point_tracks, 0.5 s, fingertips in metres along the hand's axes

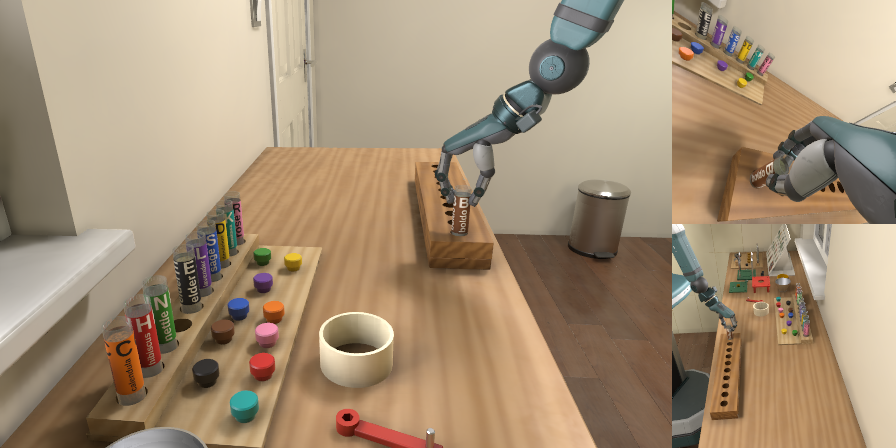R 207 -46 817, 2 92 39, -82 -21 53, 19, tips 16 29 124, 24 63 125, 6 63 125. Base. Camera 394, -1 -92 -39
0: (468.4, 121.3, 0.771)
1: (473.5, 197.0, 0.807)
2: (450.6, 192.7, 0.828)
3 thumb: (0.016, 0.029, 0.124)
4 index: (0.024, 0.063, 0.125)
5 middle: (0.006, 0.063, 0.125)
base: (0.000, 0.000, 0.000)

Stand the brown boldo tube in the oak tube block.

0: (468.7, 117.8, 0.768)
1: (479.4, 194.9, 0.800)
2: (445.7, 188.7, 0.830)
3 thumb: (0.015, 0.019, 0.124)
4 index: (0.024, 0.074, 0.125)
5 middle: (0.006, 0.074, 0.125)
